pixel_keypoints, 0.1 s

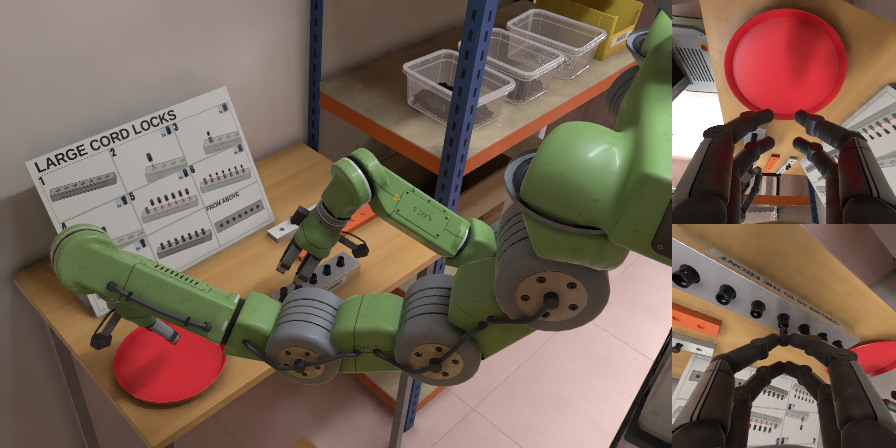R -80 80 1248, -46 61 64, -24 61 -75, 8, tips 18 -12 146, 18 12 146, -18 5 145, -18 -5 145. L -275 157 1108, 20 45 87, -85 -36 38, 21, tips 18 19 146, 18 -19 146, -18 -18 146, -18 19 147. Base. Camera 943, 4 -77 -64

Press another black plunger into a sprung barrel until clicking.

R485513505458566503454576508t500516492i500477488m500478488r500522487 L297603500320634501341652499t500501500i500500500m500500500r500500500 B500500500
